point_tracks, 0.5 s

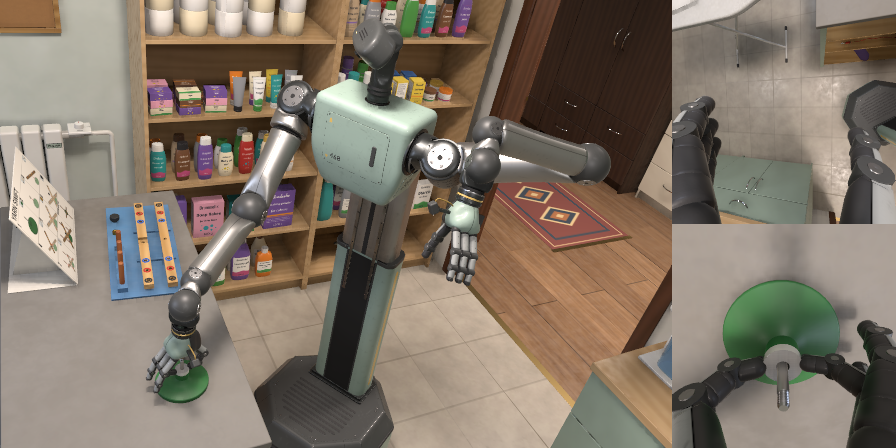R -406 387 1598, -17 81 56, -80 22 -56, 29, tips 0 -25 129, 23 77 145, 0 21 130, -23 78 145. L 240 89 1366, -34 92 19, -34 -31 89, 126, tips 0 76 145, 23 -74 147, 0 -74 147, -23 -74 147. Base. Camera 2151, 14 -82 -56
0: (182.2, 337.9, 1.532)
1: (189.4, 367.0, 1.612)
2: (171.9, 373.6, 1.584)
3: (0.000, -0.025, 0.129)
4: (0.023, 0.077, 0.145)
5: (0.000, 0.021, 0.130)
6: (-0.023, 0.078, 0.145)
10: (462.0, 213.2, 1.344)
11: (426.4, 251.3, 1.431)
12: (458.6, 275.1, 1.301)
13: (0.000, 0.076, 0.145)
14: (0.023, -0.074, 0.147)
15: (0.000, -0.074, 0.147)
16: (-0.023, -0.074, 0.147)
base: (0.000, 0.000, 0.000)

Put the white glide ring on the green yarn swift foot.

0: (182.2, 338.0, 1.532)
1: (205.7, 360.9, 1.639)
2: (154.5, 380.1, 1.558)
3: (0.000, -0.072, 0.146)
4: (0.023, 0.074, 0.147)
5: (0.000, 0.070, 0.148)
6: (-0.023, 0.074, 0.146)
10: (461.9, 213.2, 1.344)
11: (426.4, 251.3, 1.431)
12: (458.6, 275.0, 1.301)
